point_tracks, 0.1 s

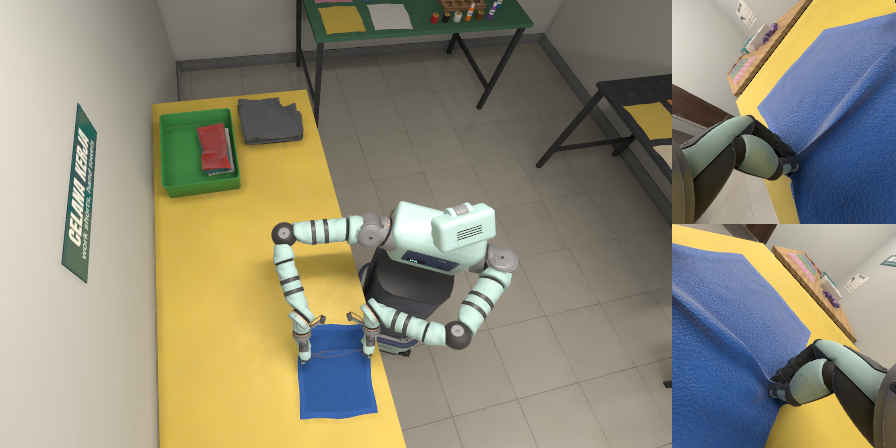R -112 486 1461, -8 49 87, 8 87 -48, 0, tips 12 30 105, 18 42 105, 3 41 105. L 107 475 1489, -9 49 87, -8 -87 48, 0, tips 14 -31 105, 18 -42 105, 4 -40 104. Base. Camera 1532, 9 -49 -87
0: (305.2, 348.0, 1.356)
1: (304.5, 352.2, 1.466)
2: (304.8, 357.8, 1.456)
3: (0.012, 0.030, 0.105)
4: (0.018, 0.042, 0.105)
5: (0.003, 0.041, 0.105)
10: (368.7, 342.4, 1.385)
11: (363.2, 347.0, 1.494)
12: (363.8, 352.4, 1.485)
13: (0.014, -0.031, 0.105)
14: (0.018, -0.042, 0.105)
15: (0.004, -0.040, 0.104)
base: (0.000, 0.000, 0.000)

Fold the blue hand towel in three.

0: (305.3, 349.0, 1.337)
1: (304.4, 353.2, 1.446)
2: (304.6, 358.9, 1.437)
3: (0.019, 0.074, 0.076)
4: (0.013, 0.012, 0.086)
5: (0.005, 0.026, 0.096)
10: (369.7, 343.2, 1.367)
11: (364.1, 347.7, 1.476)
12: (364.7, 353.3, 1.467)
13: (0.019, -0.075, 0.075)
14: (0.013, -0.012, 0.085)
15: (0.004, -0.028, 0.096)
